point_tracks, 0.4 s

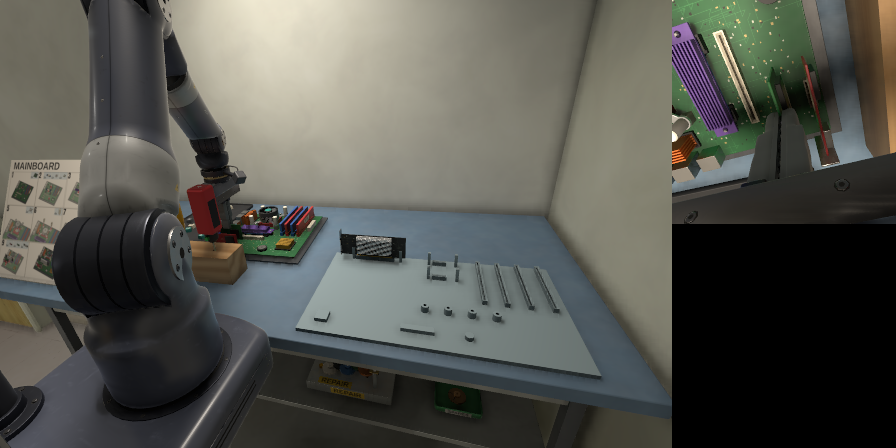R -291 -2 863, 7 91 42, -25 42 -87, 1. Base. Camera 424, -7 -90 -42
0: (216.7, 179.3, 0.813)
1: (228.7, 220.7, 0.872)
2: (224.5, 223.9, 0.854)
base: (0.000, 0.000, 0.000)

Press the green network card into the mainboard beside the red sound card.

0: (218.5, 186.4, 0.819)
1: (230.0, 227.1, 0.878)
2: (226.0, 230.3, 0.860)
